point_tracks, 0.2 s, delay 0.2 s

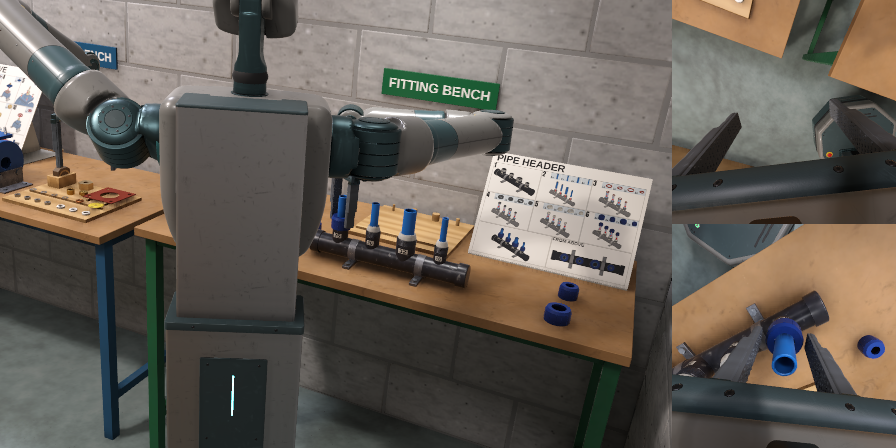R 16 -14 1766, -8 93 35, -50 -34 80, 62. L -662 -160 1806, -8 93 35, 99 5 9, 128. Base. Camera 717, 8 -93 -35
0: (344.9, 173.3, 1.724)
1: (349.1, 223.0, 1.734)
2: (333.1, 212.4, 1.799)
10: (83.4, 118.3, 1.764)
11: (114.2, 164.5, 1.813)
12: (57.0, 161.3, 1.800)
base: (0.000, 0.000, 0.000)

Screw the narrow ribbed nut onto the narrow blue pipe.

0: (349.1, 142.5, 1.696)
1: (356.2, 192.8, 1.711)
2: (334.1, 184.0, 1.765)
10: (83.5, 118.2, 1.764)
11: (114.2, 164.5, 1.812)
12: (57.0, 161.2, 1.800)
